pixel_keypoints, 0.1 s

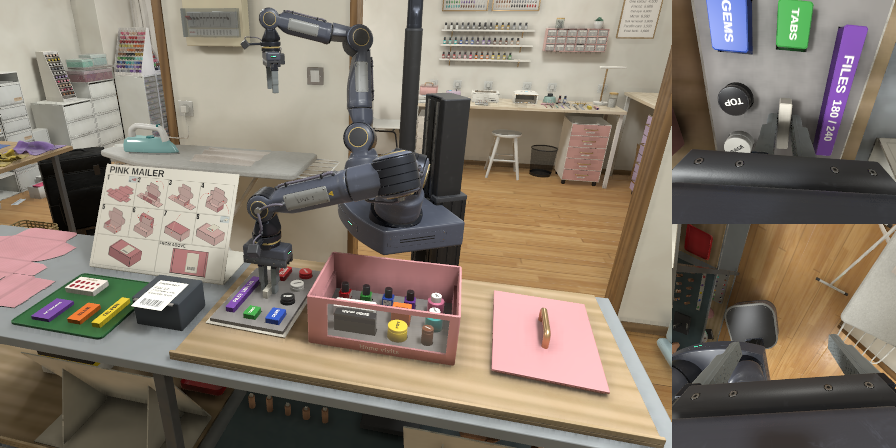R -224 -483 1668, 0 92 40, -27 -38 88, 110. L -166 159 1182, 0 92 39, -96 -12 26, 17. Base. Camera 655, 0 -92 -40

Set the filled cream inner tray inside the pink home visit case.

R434242500 L431529500430592498437593502 B500500500
